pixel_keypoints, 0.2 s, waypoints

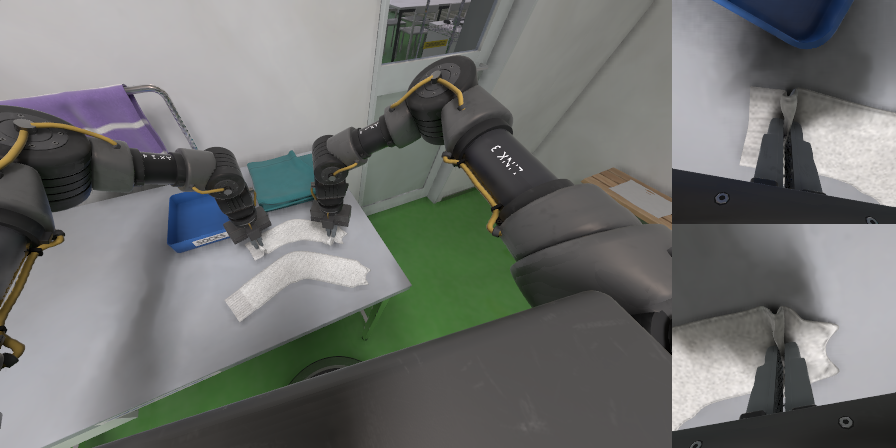R -14 28 721, 0 62 79, 98 17 -13, 4. L -243 61 696, 0 62 79, 80 -48 37, 4. Base. Head -15 52. Camera 1400, 0 -62 -79

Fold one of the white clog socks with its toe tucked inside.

R494475505489510505499513503 L409492504424527501420531506 B500500500
